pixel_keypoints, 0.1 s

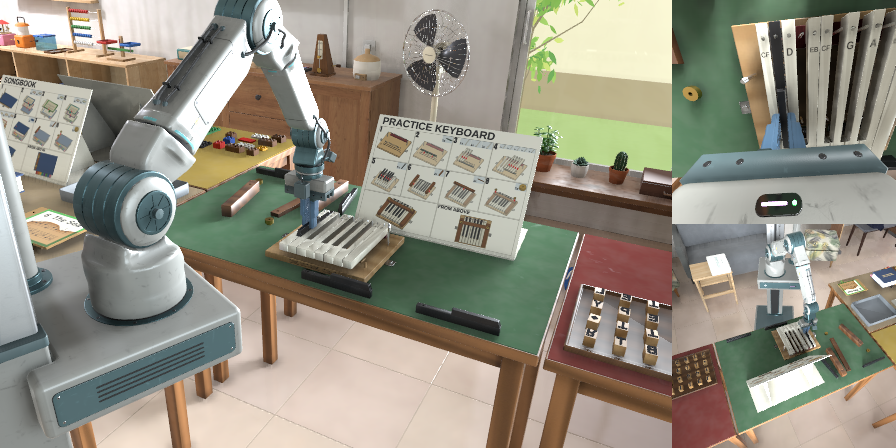R -65 -5 1384, -2 91 42, 88 21 -42, 10. Base. Camera 1431, 2 -90 -43

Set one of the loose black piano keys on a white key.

R474426500465493502481498497 B500500500
